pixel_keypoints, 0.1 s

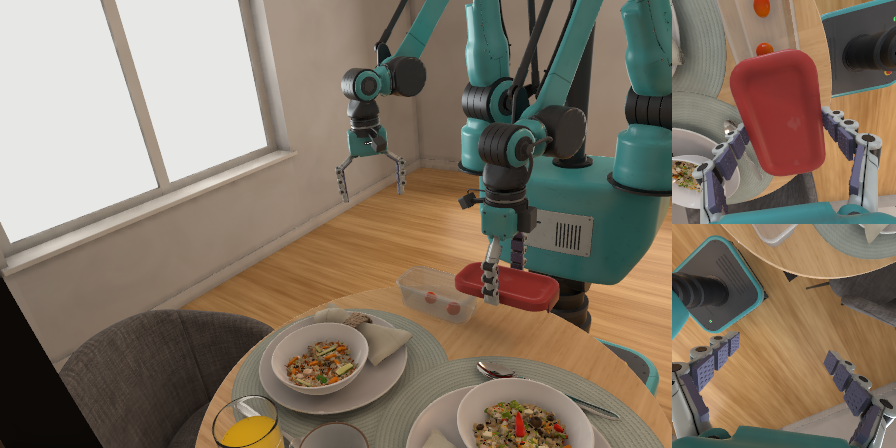R 87 -63 1093, 14 90 41, -99 15 0, 116. L 303 108 840, 13 91 39, 65 -38 66, 97. Camera 1328, -14 -90 -41

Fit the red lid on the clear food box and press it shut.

R531384500565452500507465500 L633484553646555542619591548
